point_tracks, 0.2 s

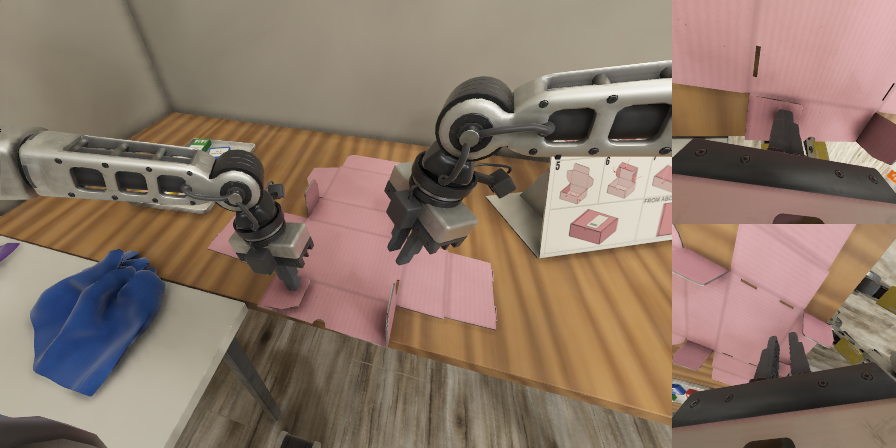R 95 39 413, -16 66 74, 38 73 -57, 15. L -75 100 479, 22 74 64, 93 4 -38, 0. Base. Head 14 45. Camera 431, 0 -71 -71
0: (433.5, 188.9, 0.325)
1: (393.4, 240.3, 0.423)
2: (405.5, 258.8, 0.403)
10: (264.7, 230.7, 0.402)
11: (296.7, 281.7, 0.475)
12: (286.6, 280.3, 0.482)
base: (0.000, 0.000, 0.000)
head: (0.245, 0.786)

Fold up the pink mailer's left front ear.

0: (435.9, 170.2, 0.349)
1: (399.9, 219.3, 0.454)
2: (413.2, 245.0, 0.421)
10: (254.0, 211.6, 0.381)
11: (289.3, 267.9, 0.454)
12: (278.9, 266.7, 0.461)
